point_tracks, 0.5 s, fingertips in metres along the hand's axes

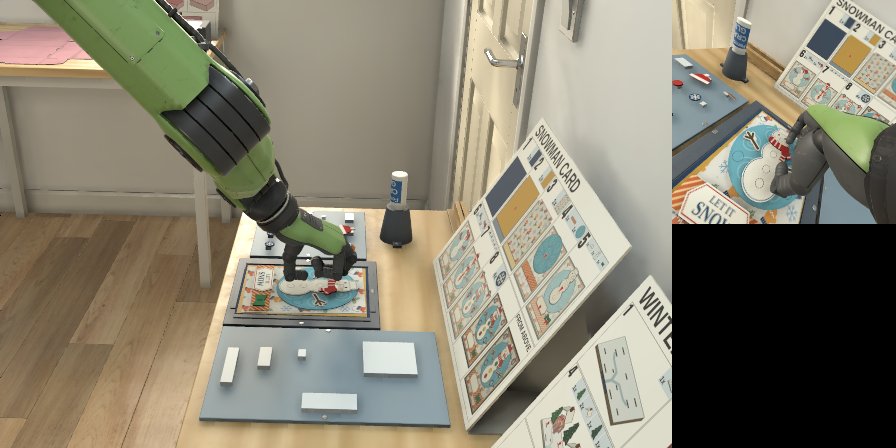R -27 88 1205, -1 85 53, 99 -6 12, 19, tips 16 23 106, 17 71 107, 7 44 74, -10 40 66. Base. Camera 645, 2 -89 -45
0: (317.7, 213.7, 1.141)
1: (305.2, 280.7, 1.203)
2: (330.2, 278.9, 1.207)
3 thumb: (0.016, 0.023, 0.106)
4 index: (0.017, 0.071, 0.107)
5 middle: (0.007, 0.044, 0.074)
6 ring: (-0.010, 0.040, 0.066)
base: (0.000, 0.000, 0.000)

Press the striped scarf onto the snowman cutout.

0: (317.5, 219.9, 1.155)
1: (304.4, 286.5, 1.214)
2: (329.0, 285.4, 1.218)
4 index: (0.016, 0.071, 0.107)
6 ring: (-0.010, 0.040, 0.065)
